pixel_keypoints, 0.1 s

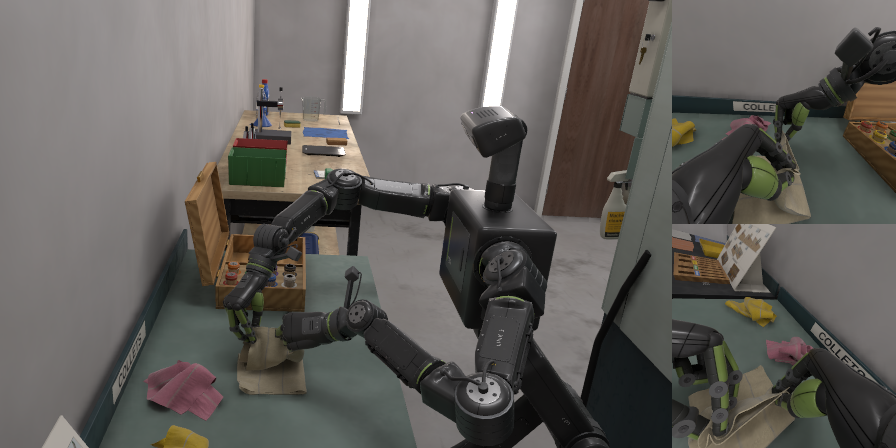R -185 246 1330, 14 98 13, -72 19 -66, 0, tips 12 40 125, 24 49 125, 5 50 126, -10 43 56, -22 42 51. L -97 237 1324, -29 39 87, 96 11 27, 0, tips 14 -38 124, 23 -50 125, 5 -51 125, -10 -42 56, -22 -42 51. Base. Camera 792, 7 -94 -35

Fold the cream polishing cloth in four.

R407593495419671496411675496t507536482i494483492m499484490r500500500l500500500 L467649495459668497450667497t505468485i496516492m500514492r500500500l500500500 B500500500
